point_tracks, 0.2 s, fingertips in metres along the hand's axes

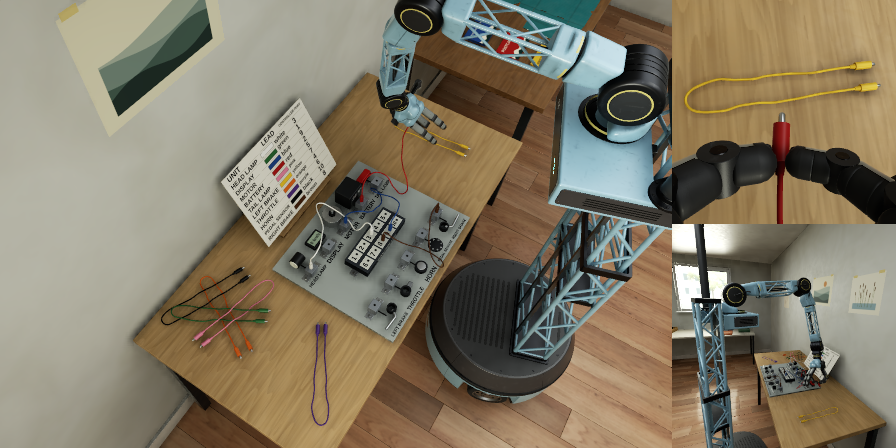R 282 -366 1977, 40 16 90, 74 52 -42, 5, tips 0 -17 158, 30 95 176, 0 11 161, -30 96 176. Base. Camera 1657, 0 -53 -85
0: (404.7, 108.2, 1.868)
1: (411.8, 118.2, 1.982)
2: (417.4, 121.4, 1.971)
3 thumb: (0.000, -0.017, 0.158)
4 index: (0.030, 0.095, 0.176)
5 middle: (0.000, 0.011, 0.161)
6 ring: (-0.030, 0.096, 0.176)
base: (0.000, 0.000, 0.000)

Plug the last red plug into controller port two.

0: (404.1, 97.6, 1.819)
1: (411.7, 114.2, 1.928)
2: (415.5, 117.4, 1.918)
3 thumb: (0.000, -0.003, 0.150)
4 index: (0.030, 0.097, 0.175)
5 middle: (0.000, -0.012, 0.145)
